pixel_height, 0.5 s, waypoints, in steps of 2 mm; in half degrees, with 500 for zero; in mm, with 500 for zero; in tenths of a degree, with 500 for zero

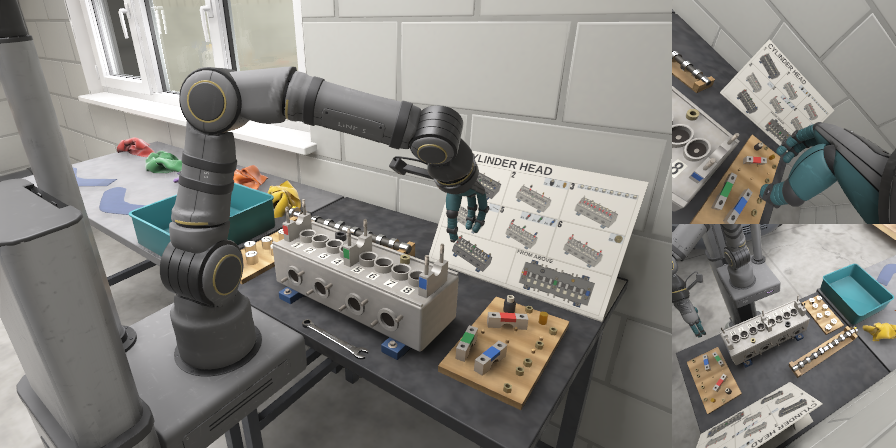R 197 376 720, -1 100 -1, 74 1 67, 40, tips 13 13 105, 20 66 106, 5 65 105. Base. Camera 1433, -2 44 90, 100 5 0

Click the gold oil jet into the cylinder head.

R530276460501522498494t500503500i500496500m500497500 B500500500
